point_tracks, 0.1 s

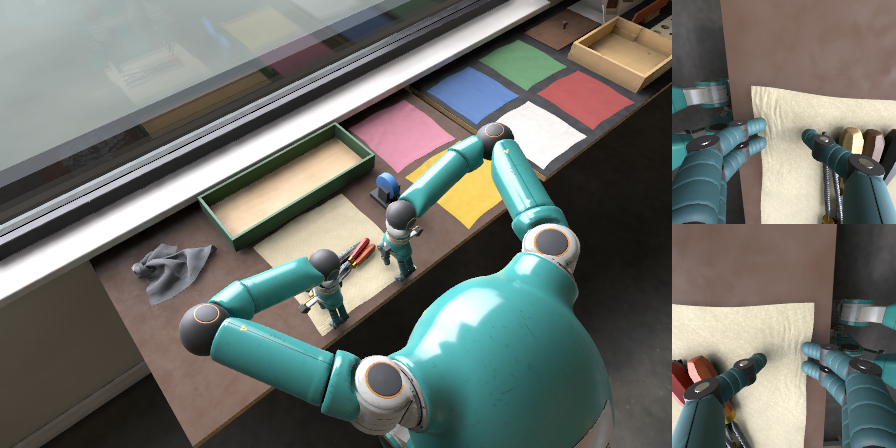R 162 122 1285, 3 61 79, 61 62 -49, 37, tips 0 -28 145, 12 27 146, -12 27 146. L -17 232 1205, 4 60 80, -61 -62 49, 38, tips 0 28 145, 12 -27 146, -12 -27 146. Base. Camera 1119, -2 -60 -80
0: (396.3, 241.9, 1.190)
1: (386.0, 260.0, 1.299)
2: (399.9, 273.6, 1.270)
3: (0.000, -0.028, 0.145)
4: (0.012, 0.027, 0.146)
5: (-0.012, 0.027, 0.146)
10: (326.1, 289.2, 1.110)
11: (321.9, 303.7, 1.220)
12: (335.3, 319.5, 1.191)
13: (0.000, 0.028, 0.145)
14: (0.012, -0.027, 0.146)
15: (-0.012, -0.027, 0.146)
base: (0.000, 0.000, 0.000)

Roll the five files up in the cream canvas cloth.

0: (395.7, 241.7, 1.192)
1: (389.3, 263.3, 1.294)
2: (395.4, 269.3, 1.282)
3: (0.000, -0.007, 0.138)
4: (0.012, 0.011, 0.142)
5: (-0.012, 0.011, 0.142)
10: (325.5, 289.1, 1.112)
11: (325.1, 308.0, 1.214)
12: (330.8, 314.7, 1.202)
13: (0.000, 0.007, 0.138)
14: (0.012, -0.010, 0.142)
15: (-0.012, -0.011, 0.142)
